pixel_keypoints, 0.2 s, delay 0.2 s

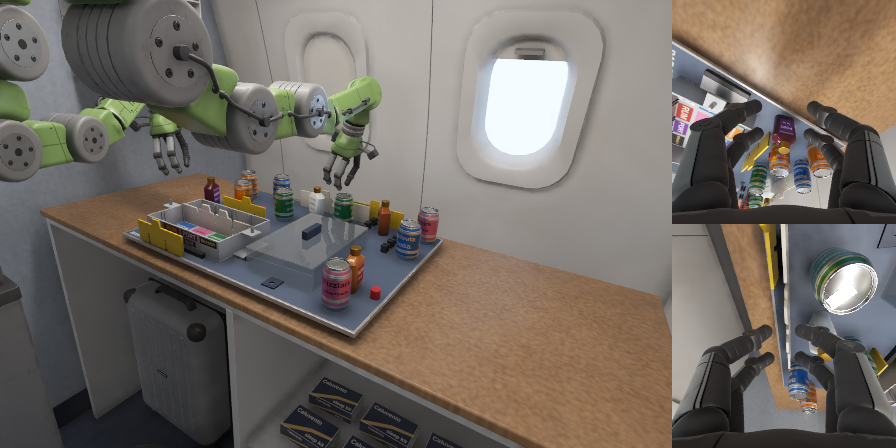R 7 -124 1117, -24 79 56, -56 37 -75, 24, tips 18 -20 147, 18 20 146, -18 20 146, -18 -20 146. L -452 -163 1103, 12 92 38, -4 -38 92, 49, tips 18 33 146, 18 -33 147, -18 -33 146, -18 33 146. Base. Camera 435, 5 -92 -38

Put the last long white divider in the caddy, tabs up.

R510392513503445506496450514t500508500i500493500m500493500r500507500 L328349500344408504335418496t500500500i500500500m500500500r500500500 B500500500
